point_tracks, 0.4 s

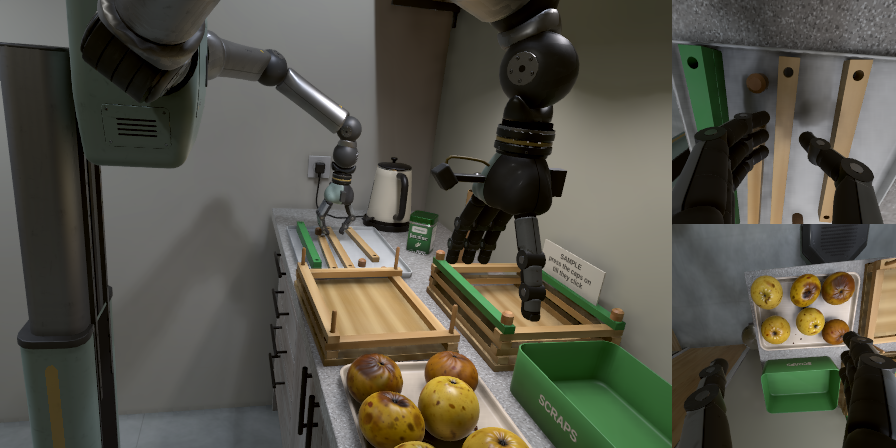R 191 61 577, -9 95 31, -19 -32 93, 126, tips 0 -75 145, 23 74 147, 0 74 147, -23 74 147. L -7 14 1517, -15 95 28, 97 8 24, 34, tips 0 27 145, 23 -25 146, 0 -25 147, -23 -25 147. Base. Camera 521, 8 -95 -31
0: (515.5, 175.9, 0.541)
1: (529.9, 303.4, 0.510)
2: (468.2, 251.7, 0.645)
3: (0.000, -0.075, 0.145)
4: (0.023, 0.074, 0.147)
5: (0.000, 0.074, 0.147)
6: (-0.023, 0.074, 0.147)
10: (338.7, 190.4, 1.483)
11: (341.2, 228.2, 1.524)
12: (324.4, 226.8, 1.511)
13: (0.000, 0.027, 0.145)
14: (0.023, -0.025, 0.146)
15: (0.000, -0.025, 0.147)
16: (-0.023, -0.025, 0.147)
base: (0.000, 0.000, 0.000)

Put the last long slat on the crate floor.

0: (515.5, 175.9, 0.541)
1: (530.0, 303.4, 0.510)
2: (468.2, 251.7, 0.645)
10: (338.6, 193.1, 1.485)
11: (339.2, 230.5, 1.526)
12: (325.8, 229.4, 1.515)
13: (0.000, 0.022, 0.145)
14: (0.023, -0.021, 0.146)
15: (0.000, -0.020, 0.146)
16: (-0.023, -0.020, 0.147)
